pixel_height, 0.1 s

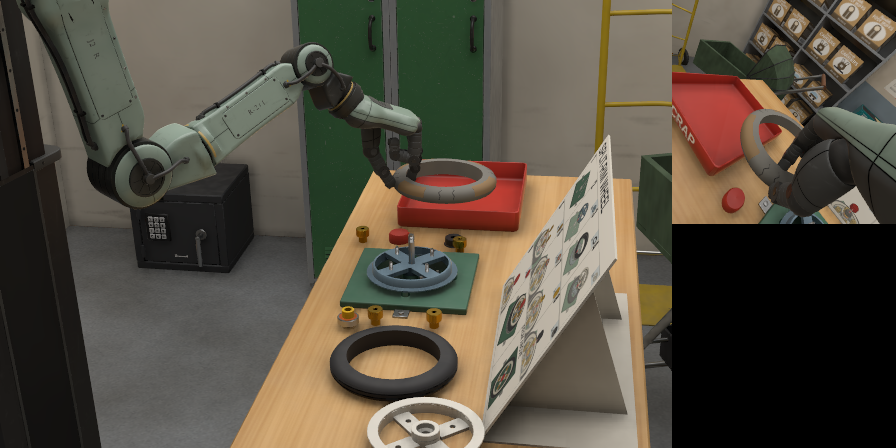R 77 672 1706, 13 99 1, 97 -13 18, 7, tips 19 38 149, 21 76 150, 8 54 76, -13 52 68. Camera 804, -2 41 91, 100 5 0

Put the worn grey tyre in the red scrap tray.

R411171120501487499493t501511496i502488496m500500500r500500500
